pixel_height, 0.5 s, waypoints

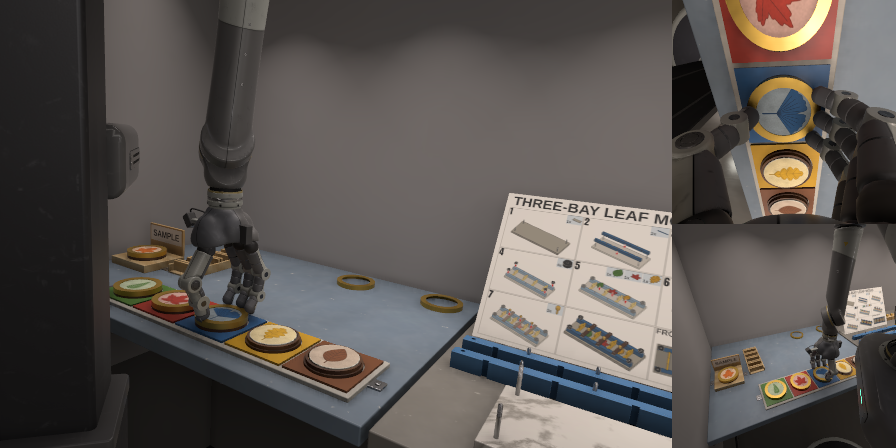R -183 310 803, 0 100 0, 61 0 79, 64, tips 0 -42 175, 30 39 178, 0 46 178, -30 40 177. Base. Camera 358, 1 19 98, 100 -7 0

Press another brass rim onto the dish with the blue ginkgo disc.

R222297056500498500514t500489500i500510500m500503500r500510500 B500500500
